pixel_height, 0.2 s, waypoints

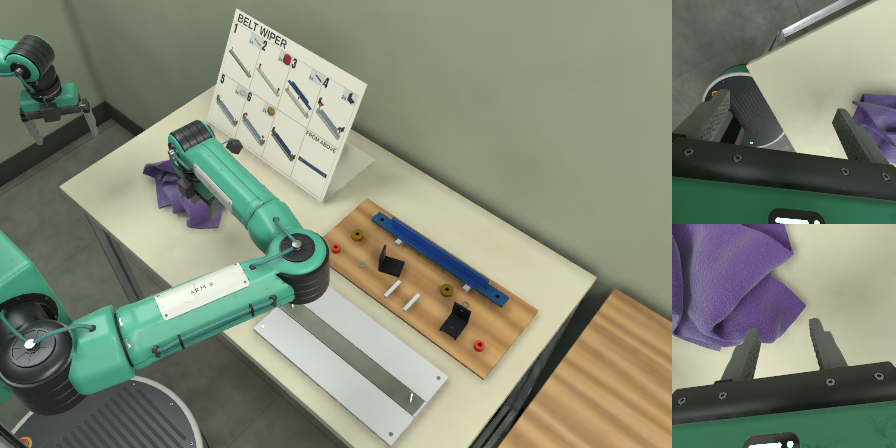R -305 1072 899, -7 100 7, 72 10 -69, 52. L -620 987 1041, -1 100 0, 97 0 22, 110. Base. Camera 1131, -1 79 62, 100 1 0

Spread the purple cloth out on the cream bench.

R205207050 L066133144 B500500500
